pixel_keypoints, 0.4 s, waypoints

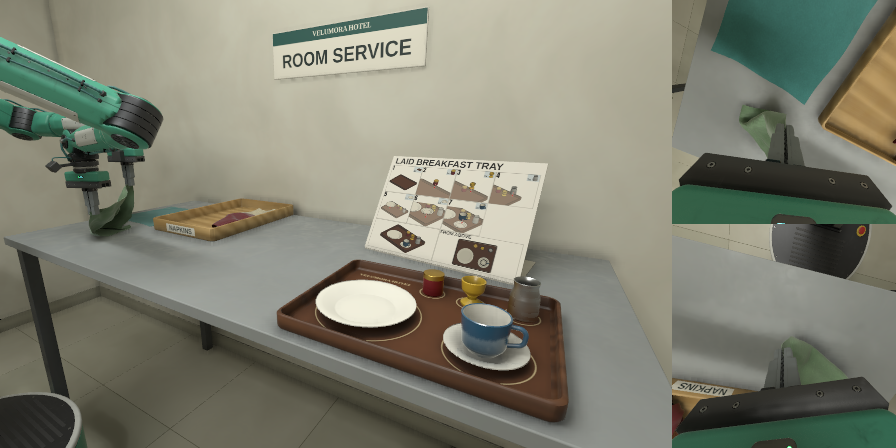R -746 -41 1076, 0 97 25, -99 -3 13, 2. L -736 -148 1249, 0 97 25, 98 5 -18, 2. Base. Camera 335, 0 -97 -25

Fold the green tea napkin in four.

R250398491259457493254457491 L283377504290428505287428503 B500500500
